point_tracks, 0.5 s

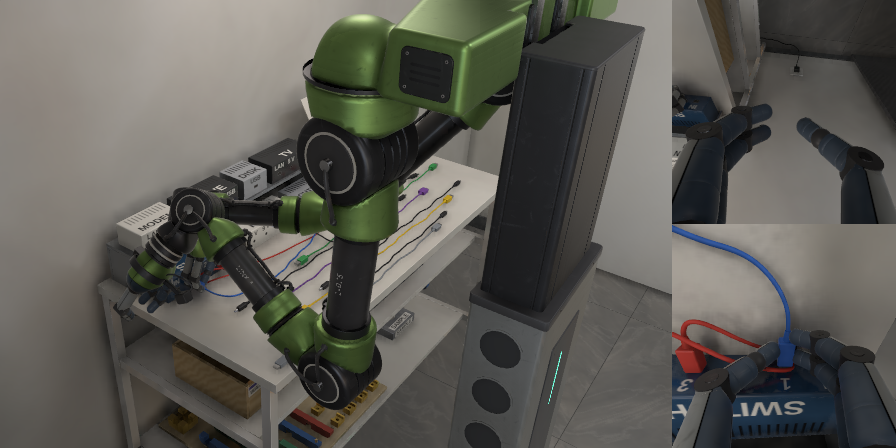R -308 132 1615, -17 84 51, -45 40 -80, 9, tips 0 -12 144, 12 14 146, -12 14 147. L -353 150 1269, -38 64 67, -58 41 -71, 24, tips 0 21 145, 12 -20 147, -12 -20 147. Base. Camera 1764, 3 -86 -51
0: (203.9, 236.9, 1.553)
1: (203.7, 277.8, 1.626)
2: (196.2, 283.6, 1.603)
3: (0.000, -0.012, 0.144)
4: (0.012, 0.014, 0.146)
5: (-0.012, 0.014, 0.147)
10: (151.8, 266.9, 1.188)
11: (128.7, 312.8, 1.254)
12: (147.6, 300.8, 1.285)
13: (0.000, 0.021, 0.145)
14: (0.012, -0.020, 0.147)
15: (-0.012, -0.020, 0.147)
base: (0.000, 0.000, 0.000)

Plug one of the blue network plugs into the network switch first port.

0: (198.3, 234.1, 1.562)
1: (197.1, 275.6, 1.632)
2: (191.8, 279.6, 1.616)
3: (0.000, 0.004, 0.136)
4: (0.012, 0.001, 0.141)
5: (-0.012, -0.002, 0.141)
10: (151.7, 266.9, 1.188)
11: (128.6, 312.8, 1.254)
12: (147.6, 300.8, 1.285)
